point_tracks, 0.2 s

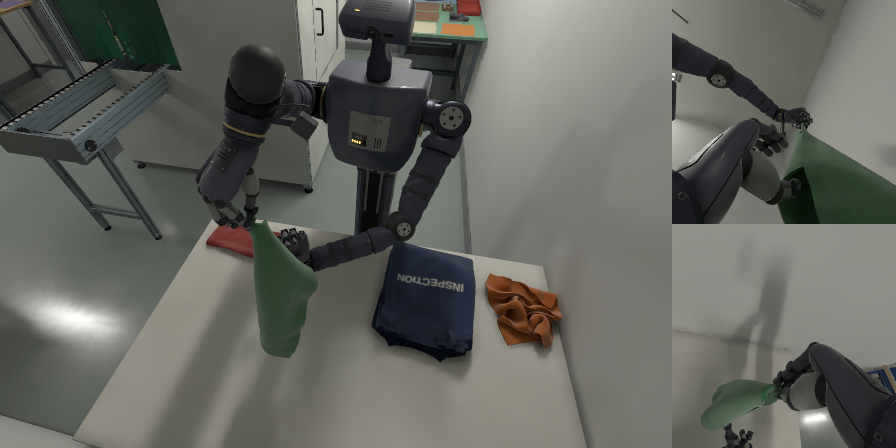R -147 -7 530, 6 60 79, -65 63 -43, 0, tips 14 39 125, 22 51 126, 4 52 126, -12 47 121, -28 49 109. L -110 82 740, 16 28 -95, 28 91 31, 49, tips 15 -15 124, 21 -79 125, 4 -79 125, -12 -79 121, -28 -82 109. Base. Camera 1767, -1 -66 -75
0: (220.2, 164.4, 0.434)
1: (250.2, 215.2, 0.534)
2: (240.8, 222.7, 0.525)
3: (0.014, 0.039, 0.125)
4: (0.022, 0.051, 0.126)
5: (0.004, 0.052, 0.126)
6: (-0.012, 0.047, 0.121)
7: (-0.028, 0.049, 0.109)
10: (286.1, 241.3, 0.854)
11: (291.9, 271.5, 0.751)
12: (282.0, 245.2, 0.729)
13: (0.015, -0.015, 0.124)
14: (0.021, -0.079, 0.125)
15: (0.004, -0.079, 0.125)
16: (-0.012, -0.079, 0.121)
17: (-0.028, -0.082, 0.109)
base: (0.000, 0.000, 0.000)

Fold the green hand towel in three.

0: (219.5, 164.7, 0.434)
1: (249.7, 215.3, 0.534)
2: (240.3, 222.9, 0.526)
3: (0.020, 0.075, 0.106)
4: (0.018, 0.030, 0.116)
5: (0.005, 0.041, 0.120)
10: (285.9, 242.3, 0.842)
11: (291.7, 273.1, 0.739)
12: (281.7, 246.5, 0.717)
13: (0.015, -0.014, 0.124)
17: (-0.027, -0.081, 0.109)
